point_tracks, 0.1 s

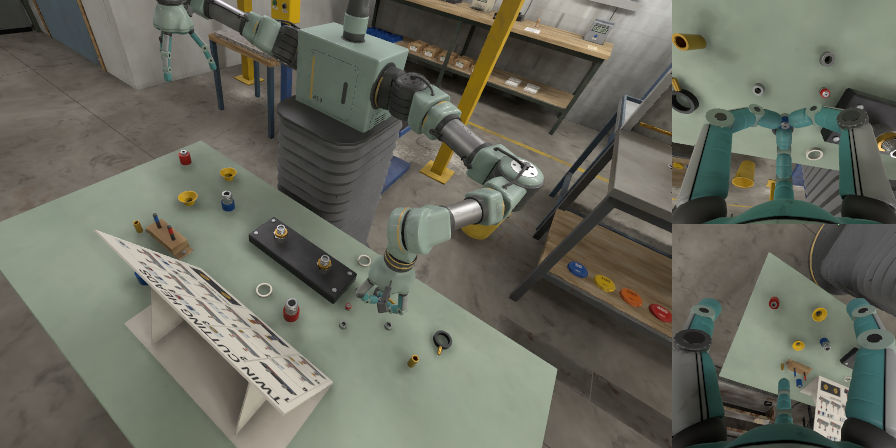R -435 -448 886, -14 69 71, 79 51 -34, 142, tips 0 -82 147, 71 41 147, -71 41 147. L 100 176 714, -14 70 70, -98 1 -20, 9, tips 0 15 132, 10 -6 132, -10 -6 132. Base. Camera 685, 13 -69 -71
0: (171.2, 15.2, 0.801)
1: (163.8, 55.2, 0.914)
2: (199.5, 74.4, 0.859)
3: (0.000, -0.082, 0.147)
4: (0.071, 0.041, 0.147)
5: (-0.071, 0.041, 0.147)
10: (393.1, 269.0, 0.630)
11: (372.9, 300.7, 0.711)
12: (385.1, 299.8, 0.717)
13: (0.000, 0.015, 0.132)
14: (0.010, -0.006, 0.132)
15: (-0.010, -0.006, 0.132)
base: (0.000, 0.000, 0.000)

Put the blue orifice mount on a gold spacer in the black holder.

0: (171.3, 15.2, 0.801)
1: (163.8, 55.3, 0.914)
2: (199.6, 74.4, 0.858)
10: (370.6, 247.2, 0.643)
11: (355.1, 280.5, 0.725)
12: (363.4, 280.0, 0.730)
13: (0.000, 0.010, 0.130)
14: (0.005, -0.003, 0.128)
15: (-0.004, -0.003, 0.128)
